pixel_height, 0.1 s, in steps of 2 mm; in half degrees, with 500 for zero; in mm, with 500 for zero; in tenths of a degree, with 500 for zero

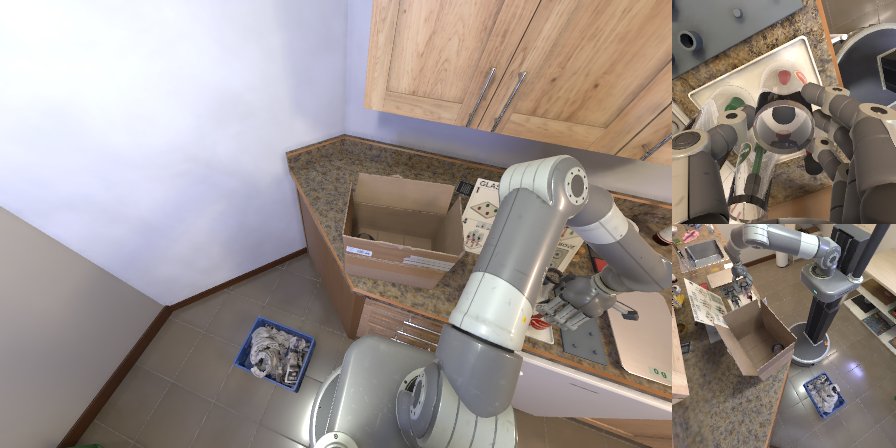R 692 800 260, 0 100 0, -74 0 -68, 59, tips 0 -41 176, 30 26 178, 0 40 178, -30 27 178. Base. Camera 1848, 0 81 59, 100 0 0

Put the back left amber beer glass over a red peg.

R555307524500500500503t500498500i500502500m500502500r500502500 B500500500
